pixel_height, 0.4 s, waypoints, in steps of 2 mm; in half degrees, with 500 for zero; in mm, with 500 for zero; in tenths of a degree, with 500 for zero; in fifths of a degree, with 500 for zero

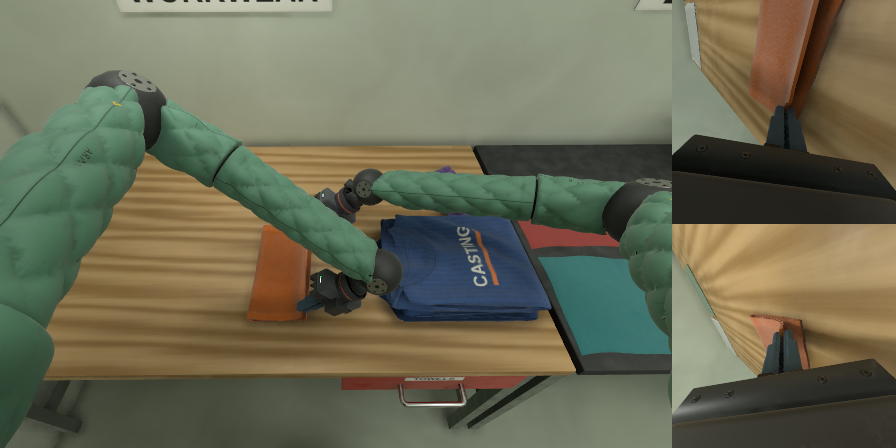R -74 671 586, -75 67 0, 67 75 0, 3. L -72 671 346, -74 67 0, 67 74 0, 3. Base. Head 0 48. Camera 1503, 0 75 66, 100 0 0

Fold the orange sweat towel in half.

R308225416500500500497 L303305416500500500498 B500500500
